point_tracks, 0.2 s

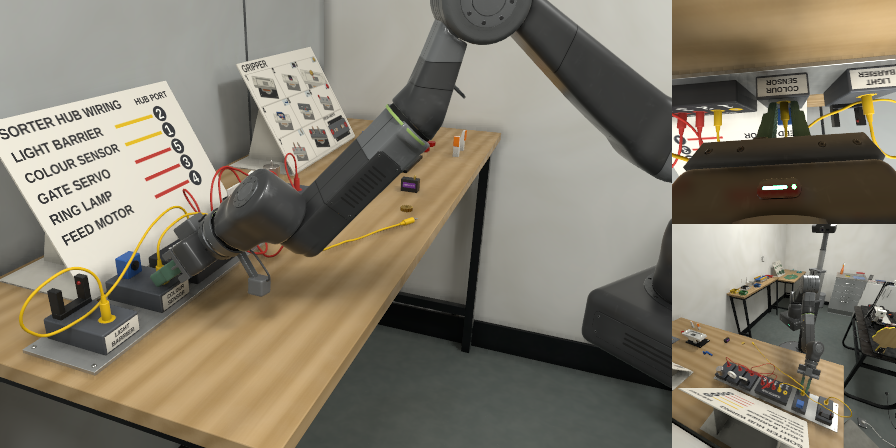R -253 74 886, -73 44 52, -39 36 -85, 18. Base. Camera 465, 0 -92 -39
0: (215.2, 238.4, 0.823)
1: (172.9, 267.4, 0.902)
2: (156.8, 278.2, 0.870)
base: (0.000, 0.000, 0.000)

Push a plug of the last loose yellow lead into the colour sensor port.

0: (219.2, 235.1, 0.819)
1: (178.1, 263.6, 0.901)
2: (158.7, 276.6, 0.863)
